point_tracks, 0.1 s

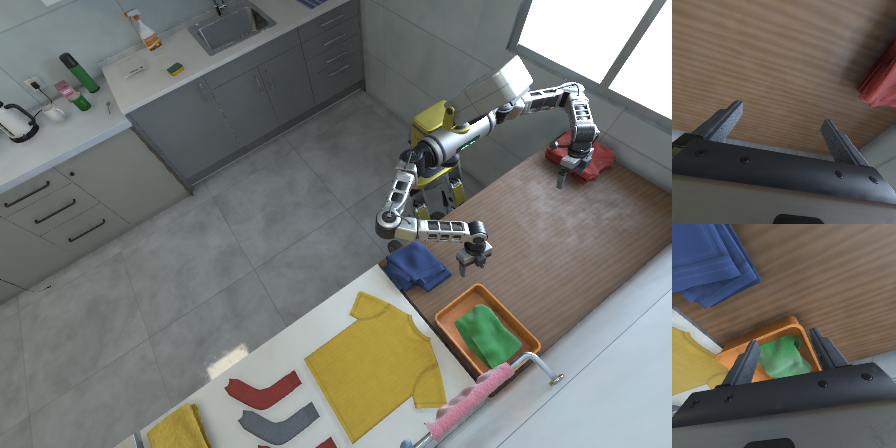R 509 169 1216, 23 67 70, 92 -39 8, 70. L 933 -182 1294, 28 66 70, 82 -54 18, 109. Base. Camera 1345, -14 -50 -86
0: (473.4, 248.3, 1.132)
1: (460.4, 272.9, 1.213)
2: (481.8, 263.3, 1.220)
10: (576.6, 152.8, 1.210)
11: (580.5, 168.9, 1.305)
12: (557.9, 185.6, 1.282)
base: (0.000, 0.000, 0.000)

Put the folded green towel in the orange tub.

0: (474.1, 250.3, 1.130)
1: (460.9, 274.0, 1.214)
2: (482.7, 266.0, 1.215)
10: (576.7, 152.8, 1.210)
11: (580.5, 168.9, 1.305)
12: (558.0, 185.6, 1.282)
